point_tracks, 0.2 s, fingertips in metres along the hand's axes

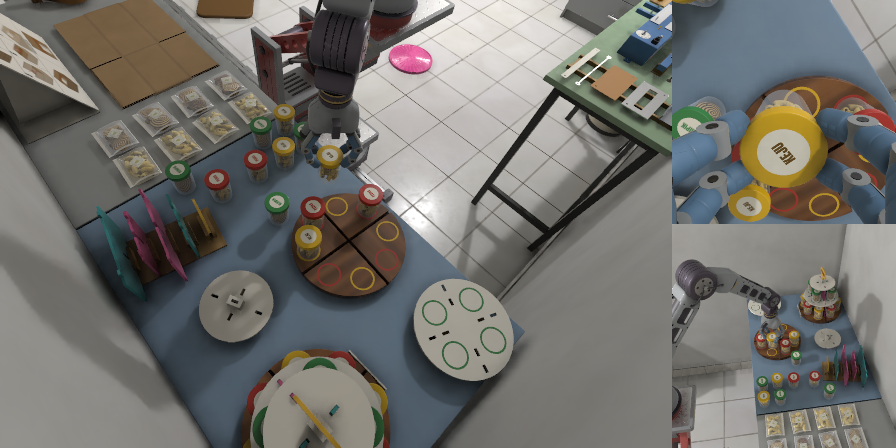R -12 -145 743, -7 50 86, 99 -3 10, 41, tips 19 -29 146, 18 28 146, -18 28 146, -18 -28 146. Base. Camera 1543, 7 -49 -87
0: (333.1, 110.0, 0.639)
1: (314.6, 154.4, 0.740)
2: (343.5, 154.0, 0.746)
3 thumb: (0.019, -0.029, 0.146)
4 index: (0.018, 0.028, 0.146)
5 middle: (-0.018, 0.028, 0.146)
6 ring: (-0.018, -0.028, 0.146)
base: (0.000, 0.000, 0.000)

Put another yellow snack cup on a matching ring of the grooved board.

0: (359.8, 121.6, 0.627)
1: (341.4, 165.6, 0.728)
2: (363.4, 165.0, 0.732)
3 thumb: (0.018, -0.020, 0.144)
4 index: (0.018, 0.014, 0.142)
5 middle: (-0.018, 0.016, 0.142)
6 ring: (-0.018, -0.014, 0.142)
